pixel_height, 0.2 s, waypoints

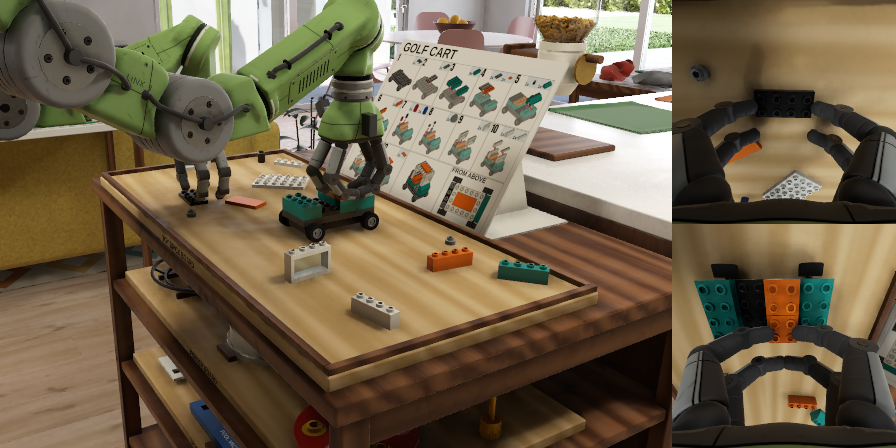R 26 331 1050, 0 100 0, 83 -1 56, 16, tips 19 -17 131, 18 16 131, -18 6 130, -18 -6 130. L -227 377 1212, 0 100 0, -49 0 87, 54, tips 18 35 135, 18 -35 135, -18 -35 135, -18 36 135. Base. Camera 404, 0 34 94, 100 -1 0

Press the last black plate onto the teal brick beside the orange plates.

R348205060499500500485t500509496i500486494m500491495r500509495 L202193027500500500501i500500500m500500500r500500500 B500500500
